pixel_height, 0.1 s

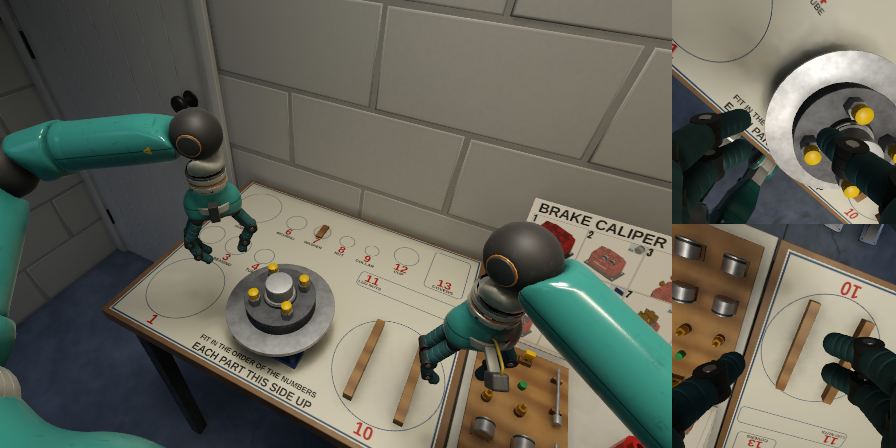R 196 498 248, 0 100 -1, -100 0 6, 52, tips 0 -35 146, 12 34 146, -12 34 147. L -182 501 473, 1 100 0, 95 -1 31, 44, tips 0 31 146, 12 -30 146, -12 -30 146. Base. Camera 710, 3 67 74, 100 -5 0

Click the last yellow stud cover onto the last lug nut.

R457369212500500500501t500500500i500501500m500500500 L196244227500500501501t500500500i500500500m500500500
